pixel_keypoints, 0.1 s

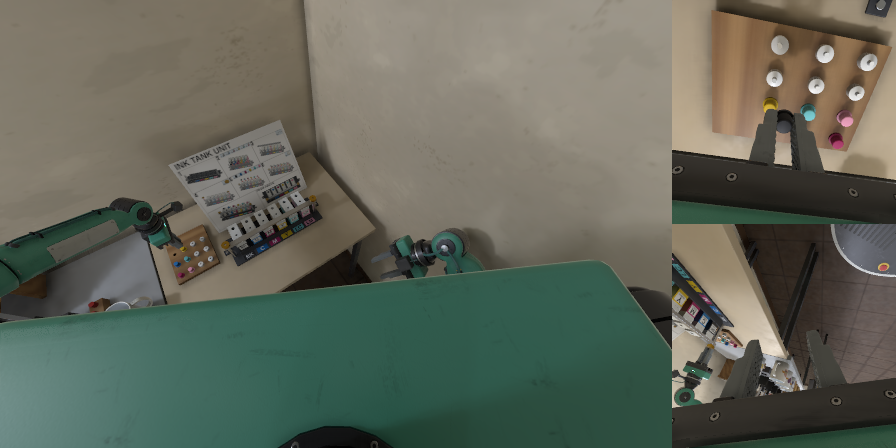R 131 129 662, -67 39 63, 48 87 -2, 44. L -571 68 807, 0 49 87, 56 72 -41, 14. Base. Head -6 61. Camera 825, 0 -49 -87

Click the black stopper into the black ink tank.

R579545501 L336491491358520496357513489 B500500500 E500500
